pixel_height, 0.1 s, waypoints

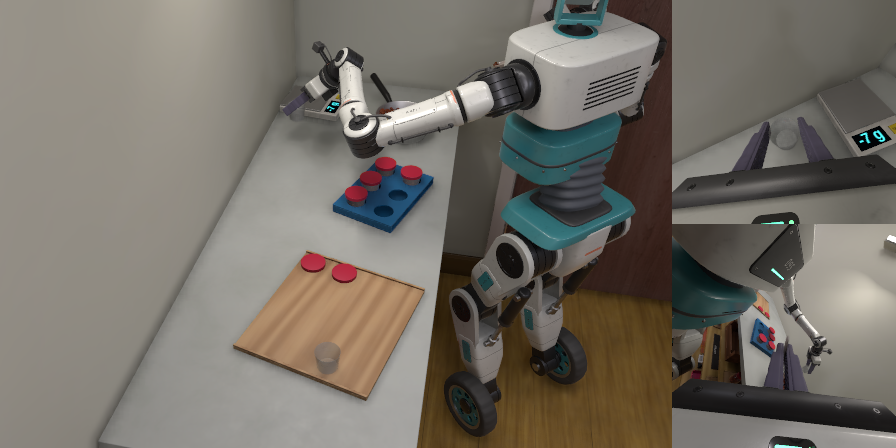R 540 800 1750, -78 19 -60, -54 -69 48, 3. L -114 979 1749, -60 71 37, 52 0 85, 51. Base. Camera 1091, 1 63 78, 100 -1 0

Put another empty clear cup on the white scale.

R530049291499500500497 L301093112501526500498 B500500500
